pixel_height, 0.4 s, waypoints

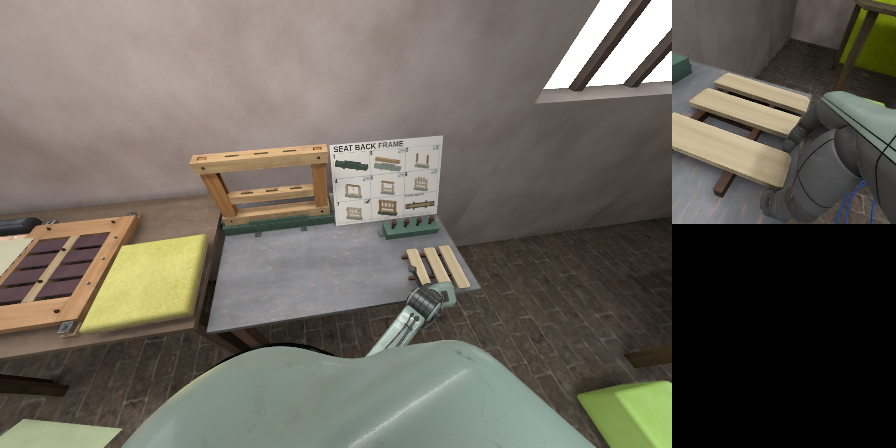R 347 806 354, -5 91 42, 99 0 12, 36, tips 19 18 148, 20 94 150, 8 52 90, -13 48 80. Base. Head -40 50. Camera 833, 0 77 64, 100 0 0

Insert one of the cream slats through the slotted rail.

R427289028500500501496t500503500i500496500m500500500 B500500500 E501500
